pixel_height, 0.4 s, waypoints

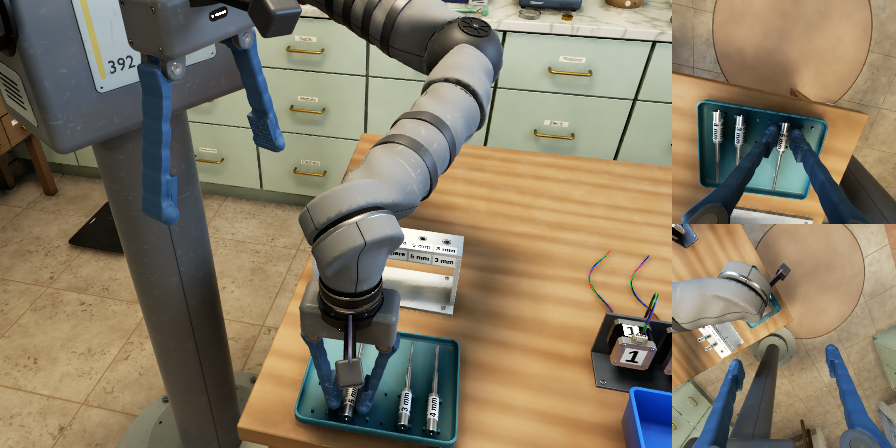R -105 263 429, 0 100 0, -55 0 -83, 124. L 13 568 415, 0 100 0, -98 0 19, 18. Camera 590, 0 60 80, 100 1 0

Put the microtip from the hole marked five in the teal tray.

R218169326 L349357087500500500540
